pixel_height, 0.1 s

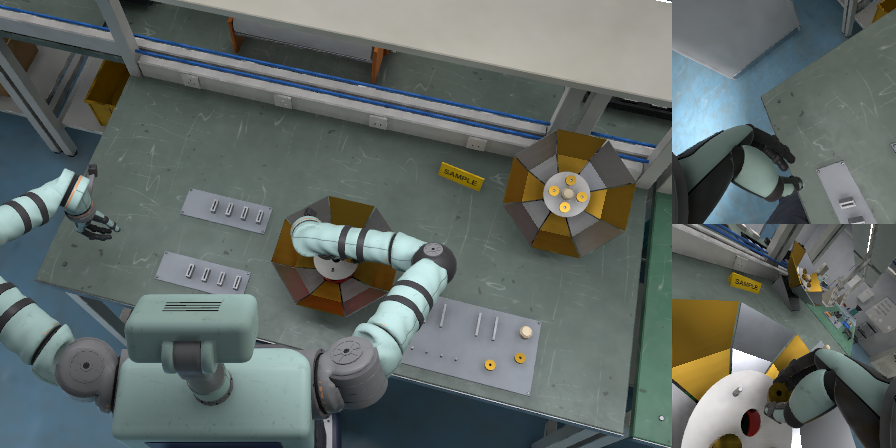R 10 1605 634, -4 100 4, 100 4 0, 17, tips 13 23 104, 20 54 105, 5 52 105. L -543 1502 662, 60 80 -1, 80 -59 15, 16, tips 13 -25 105, 20 -54 105, 6 -54 106. Base. Camera 1718, -1 91 41, 100 1 0

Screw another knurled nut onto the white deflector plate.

R349257113509500505485t500507498i499495499m500498499 L110230217500500500501t500500500i500501500m500500500 B500500500
